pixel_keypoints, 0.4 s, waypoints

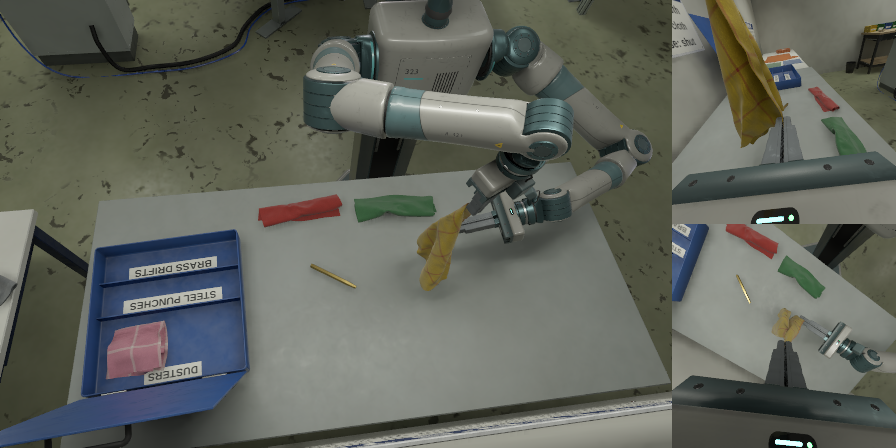R 282 -35 832, -7 39 92, 85 -45 26, 2. L 307 14 1094, -95 24 21, -12 -89 45, 2. Base. Camera 2045, 4 -45 -89

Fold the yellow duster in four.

R646444536621487532627484529 L686478448639499476640506479 B500500500
